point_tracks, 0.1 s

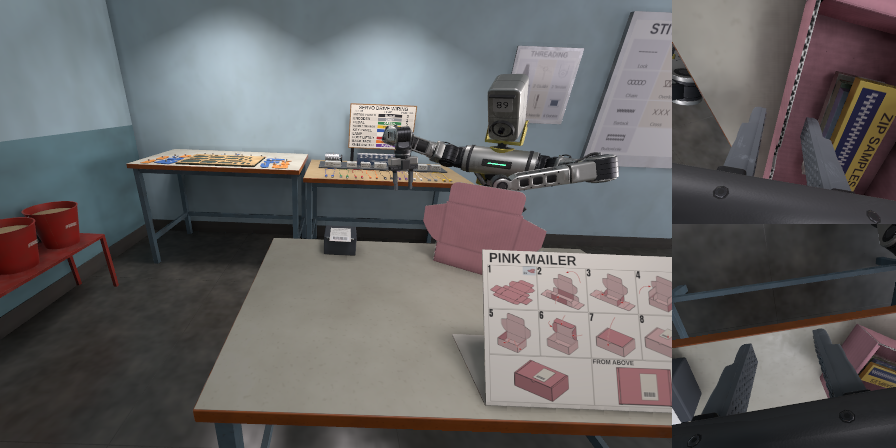R 280 -156 1253, 8 95 31, 99 -10 7, 50. L 572 53 1137, -4 92 38, -53 31 -79, 32. Base. Camera 541, 4 -92 -39
0: (401.8, 156.4, 1.216)
1: (393.8, 186.5, 1.250)
2: (410.2, 184.9, 1.255)
10: (493.6, 207.0, 1.091)
11: (485.1, 239.3, 1.116)
12: (487.0, 234.6, 1.157)
base: (0.000, 0.000, 0.000)

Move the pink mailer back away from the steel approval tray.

0: (401.8, 156.4, 1.216)
1: (393.9, 186.4, 1.250)
2: (410.2, 184.8, 1.255)
10: (492.0, 213.4, 1.100)
11: (483.6, 245.3, 1.126)
12: (485.5, 240.4, 1.167)
